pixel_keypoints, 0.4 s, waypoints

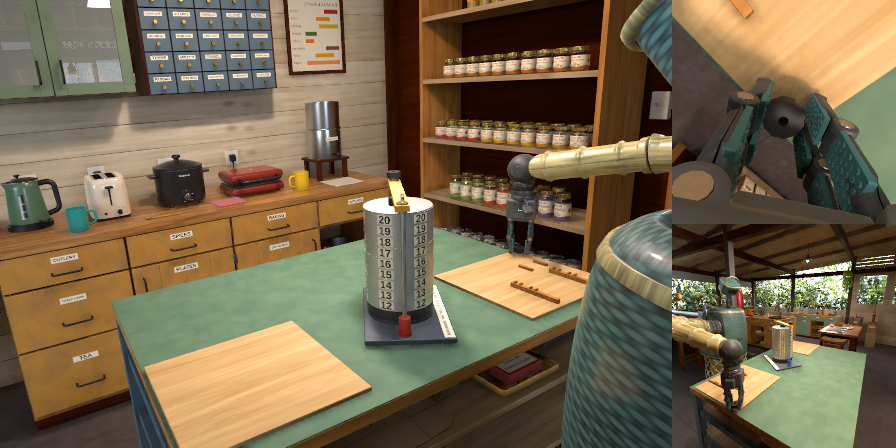R 546 66 1478, 5 96 27, -91 -7 41, 31. Camera 529, -6 -96 -27

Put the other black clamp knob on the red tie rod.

R683462494689522496674520493
